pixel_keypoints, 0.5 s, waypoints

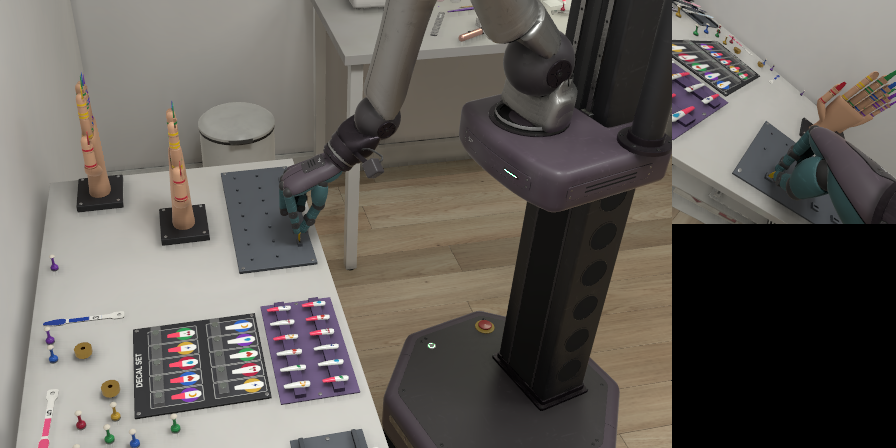R -65 4 1405, -13 82 56, -97 2 -25, 0, tips 15 39 124, 18 51 126, 6 44 67, -10 41 59, -21 40 53. Base. Camera 1629, 1 -81 -58

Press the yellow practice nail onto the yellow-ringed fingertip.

R450377482451468484436468483t501510496i501489496m500500496r500501498l500501498 B500500500
